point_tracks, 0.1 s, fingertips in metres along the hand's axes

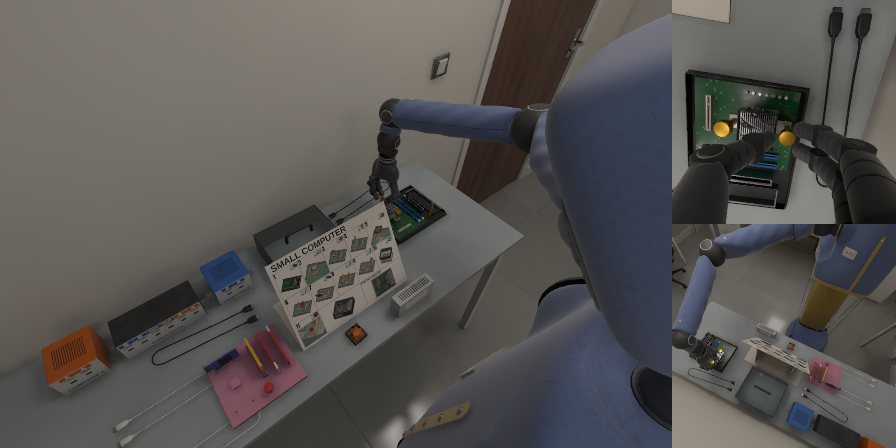R 185 -106 1420, 3 67 74, -66 -54 52, 22, tips 0 -22 176, 15 23 178, -15 23 178. Base. Camera 1065, -3 -67 -74
0: (384.7, 171.9, 1.331)
1: (386.7, 198.5, 1.409)
2: (378.7, 192.9, 1.431)
3 thumb: (0.000, -0.022, 0.176)
4 index: (0.015, 0.023, 0.178)
5 middle: (-0.015, 0.023, 0.178)
base: (0.000, 0.000, 0.000)

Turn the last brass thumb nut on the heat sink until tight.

0: (384.9, 172.4, 1.334)
1: (387.7, 198.2, 1.414)
2: (377.9, 194.2, 1.431)
3 thumb: (0.000, -0.023, 0.176)
4 index: (0.015, 0.023, 0.179)
